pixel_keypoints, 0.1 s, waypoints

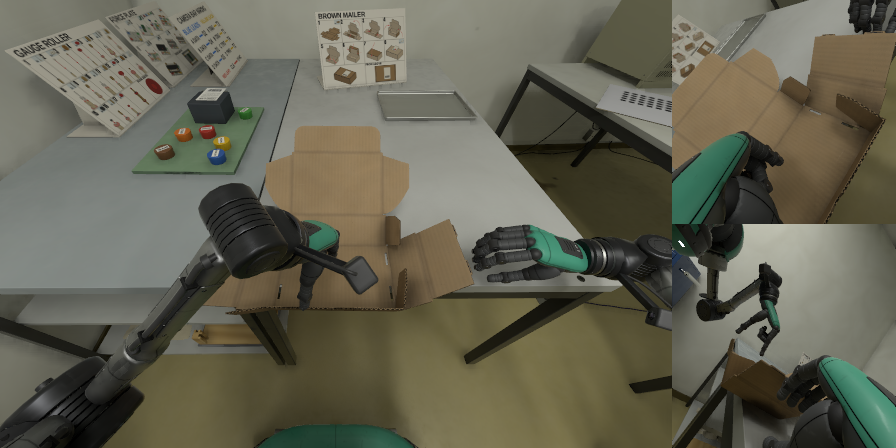R 279 85 453, -70 39 60, -70 -55 -46, 40, tips 15 19 124, 21 74 125, 4 75 125, -13 75 122, -27 77 109. L -26 86 410, -3 72 69, -42 62 -66, 60, tips 15 6 125, 15 -95 127, 6 -43 75, -10 -40 66, -21 -39 60. Base. Head 0 34. Camera 1187, 0 -66 -75

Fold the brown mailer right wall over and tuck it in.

R733535499656578497644557502t500500499i500500500m500500500r500500500l500500500 L486513457482623460493563467t499500500i500496499m500500500r499500501l500500500 B500500500 E497504
